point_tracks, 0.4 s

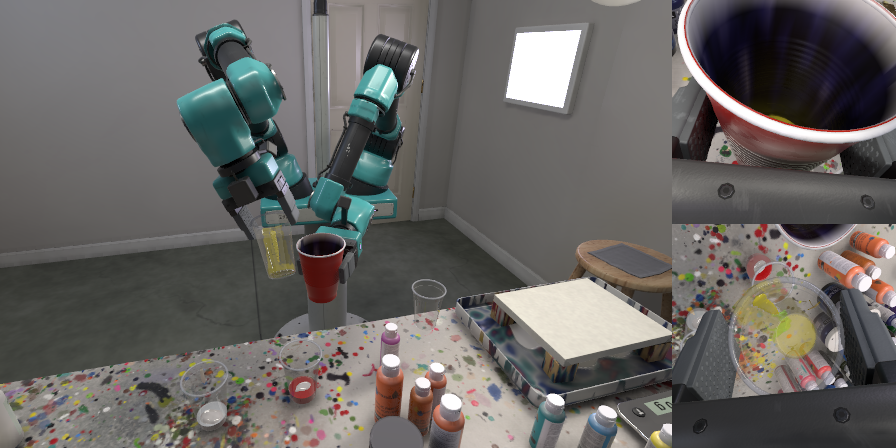R -108 -4 641, 40 83 39, 91 -33 -24, 68. L -26 86 743, -37 54 -75, -93 -14 35, 77. Camera 571, -1 -91 -42
0: (234.7, 156.3, 0.594)
1: (248.3, 228.9, 0.651)
2: (293.9, 211.7, 0.630)
10: (343.2, 232.5, 0.833)
11: (299.2, 262.8, 0.760)
12: (344.9, 272.0, 0.726)

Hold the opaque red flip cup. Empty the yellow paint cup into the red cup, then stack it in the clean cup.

0: (266.3, 168.9, 0.612)
1: (287.5, 228.4, 0.692)
2: (319.8, 226.7, 0.632)
10: (381.2, 226.0, 0.834)
11: (348.2, 258.5, 0.750)
12: (397.4, 264.0, 0.728)
